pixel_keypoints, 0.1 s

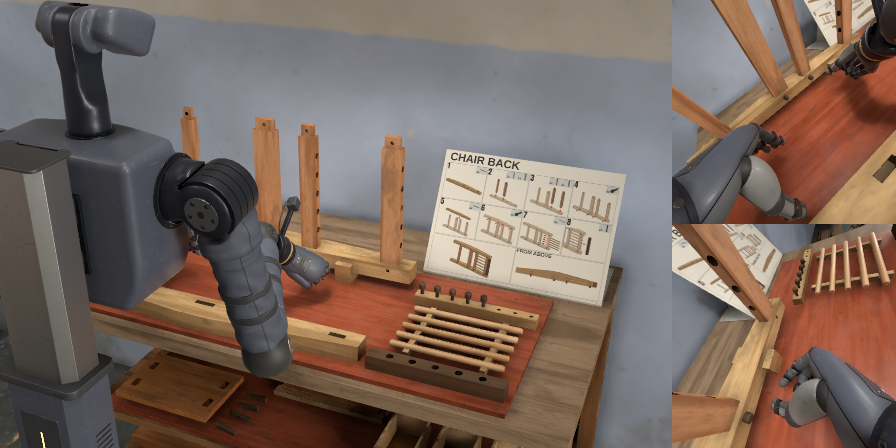R -49 97 1953, 6 15 99, 86 49 -13, 8, tips 15 30 125, 15 64 126, 7 42 71, -10 41 64, -21 40 57. L -355 74 1925, 15 94 31, -64 33 -70, 88, tips 15 4 124, 21 -97 127, 4 -100 126, -13 -99 122, -28 -100 105. Base. Camera 1000, -1 -90 -43

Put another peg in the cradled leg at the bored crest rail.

R489545494484559493498568493t500496500i499502500m500500502r500500502l500500502 L339484475333573476367546479t500501500i500499498m500501499r500500500l500500500 B500500500
